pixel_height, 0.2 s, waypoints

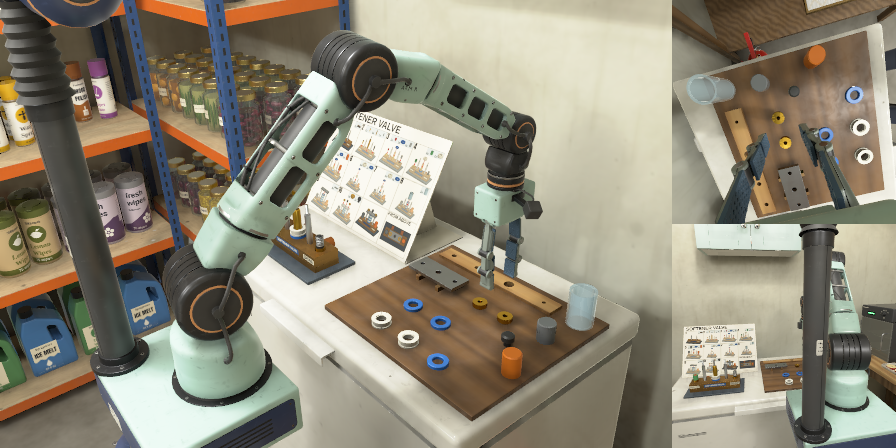R 266 657 1020, 0 100 0, -81 -1 -59, 54. Base. Camera 784, -3 46 89, 100 7 0

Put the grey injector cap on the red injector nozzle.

R524283117500500499500 B500500500
